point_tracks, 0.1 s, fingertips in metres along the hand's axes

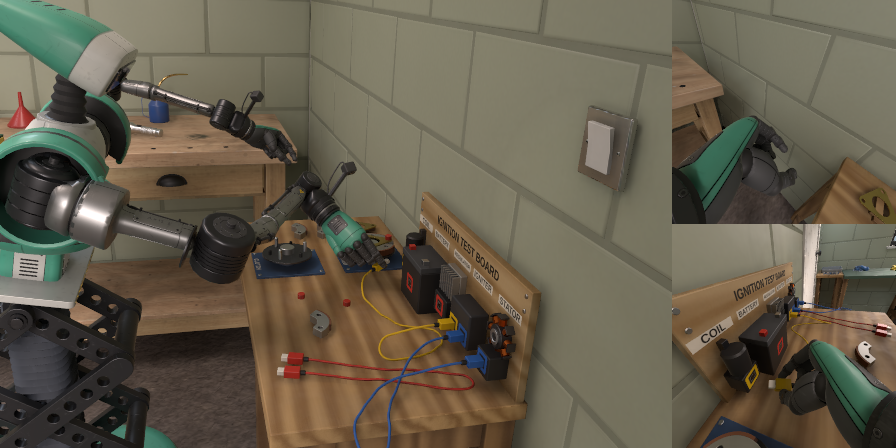R 91 78 1320, 63 68 36, 23 28 -93, 3, tips 5 35 123, 16 61 126, 7 45 62, -10 43 56, -22 42 51. L -125 -179 1722, 65 76 6, -31 33 -89, 15, tips 14 -26 124, 15 -68 125, 7 -43 74, -10 -41 66, -22 -39 60. Base. Camera 598, 3 -93 -36
0: (342.5, 221.0, 1.276)
1: (376.7, 258.2, 1.330)
2: (379.8, 261.8, 1.309)
3 thumb: (0.005, 0.035, 0.123)
4 index: (0.016, 0.061, 0.126)
5 middle: (0.007, 0.045, 0.062)
6 ring: (-0.010, 0.043, 0.056)
7 little: (-0.022, 0.042, 0.051)
10: (260.9, 124.7, 1.715)
11: (287.2, 159.6, 1.706)
12: (291.9, 156.6, 1.737)
13 thumb: (0.014, -0.026, 0.124)
14 index: (0.015, -0.068, 0.125)
15 middle: (0.007, -0.043, 0.074)
16 ring: (-0.010, -0.041, 0.066)
17 little: (-0.022, -0.039, 0.060)
base: (0.000, 0.000, 0.000)

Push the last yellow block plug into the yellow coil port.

0: (338.7, 220.7, 1.263)
1: (369.0, 257.9, 1.328)
2: (372.4, 261.6, 1.310)
3 thumb: (0.012, 0.044, 0.121)
4 index: (0.017, 0.050, 0.123)
6 ring: (-0.011, 0.042, 0.056)
10: (260.7, 124.6, 1.714)
11: (287.1, 159.5, 1.705)
12: (291.8, 156.5, 1.737)
15 middle: (0.007, -0.044, 0.074)
17 little: (-0.021, -0.039, 0.060)
